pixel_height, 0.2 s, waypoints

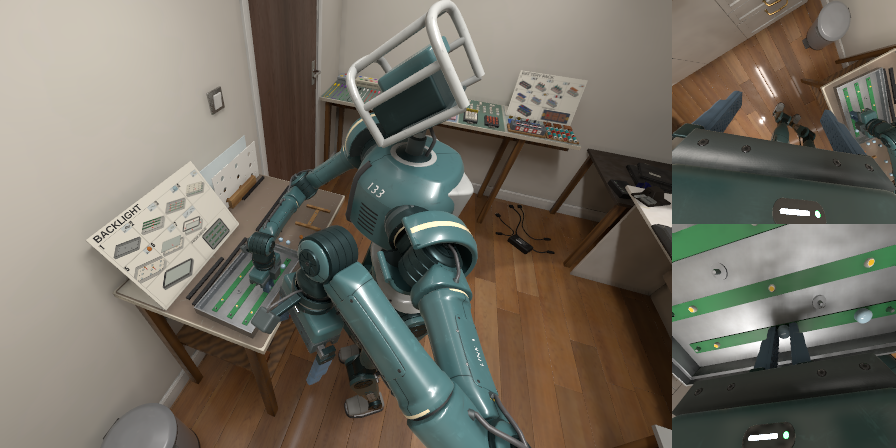R -178 864 590, 0 100 0, 38 0 92, 16. L -36 499 229, -20 97 -12, -50 0 86, 110. Base. Camera 884, 4 69 72, 100 -5 0

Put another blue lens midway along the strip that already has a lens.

R268285019500500500514 L297342385 B500500500
